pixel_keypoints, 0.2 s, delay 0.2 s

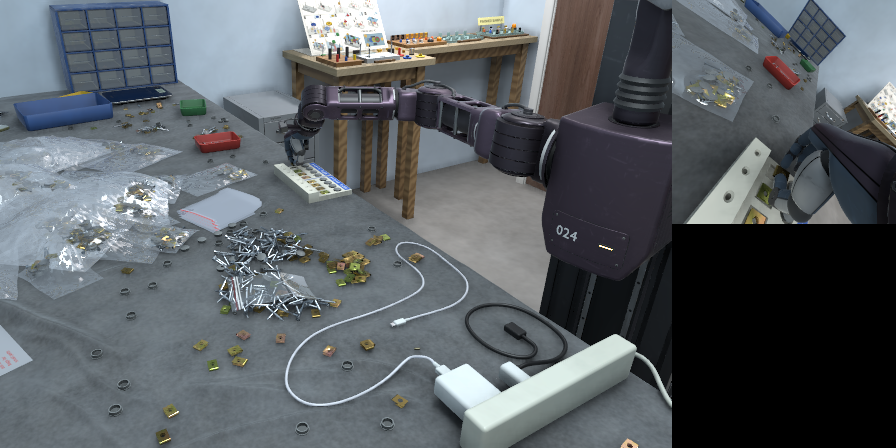R -103 -148 1372, -1 89 45, -46 -41 79, 3, tips 14 26 90, 15 48 91, 6 37 57, -8 35 51, -18 33 47. Base. Camera 512, 1 -89 -45

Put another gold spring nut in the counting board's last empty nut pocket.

R457345502460416504457414500t500503499i500498499m500500500r500500500l500500500 B500500500
